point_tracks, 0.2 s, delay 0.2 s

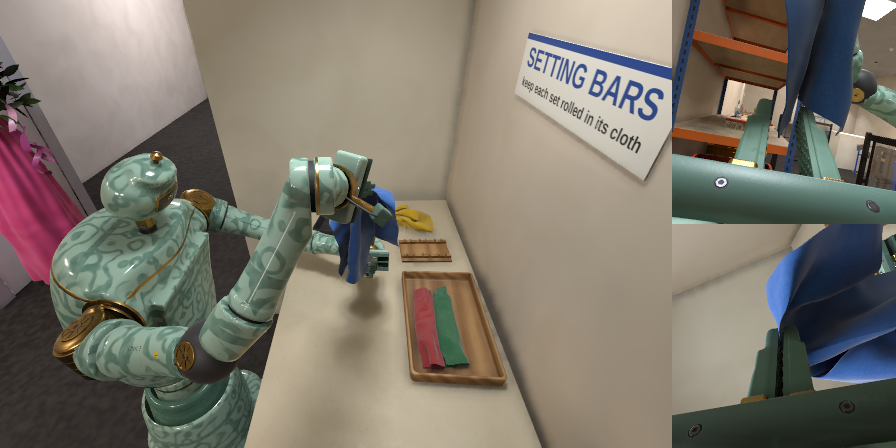R 60 -68 636, 44 -9 89, -26 94 22, 2. L 71 105 792, -14 11 -98, -99 -4 14, 22. Base. Camera 786, -5 -82 -57
0: (339.3, 186.5, 0.529)
1: (368.0, 181.6, 0.633)
2: (364.8, 192.8, 0.638)
10: (367.1, 256.6, 0.910)
11: (356.0, 266.8, 0.795)
12: (373.7, 267.7, 0.789)
base: (0.000, 0.000, 0.000)

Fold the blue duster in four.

0: (339.2, 186.4, 0.529)
1: (367.8, 182.1, 0.633)
2: (364.9, 192.2, 0.638)
10: (367.0, 256.6, 0.910)
11: (358.4, 266.9, 0.794)
12: (371.0, 267.6, 0.790)
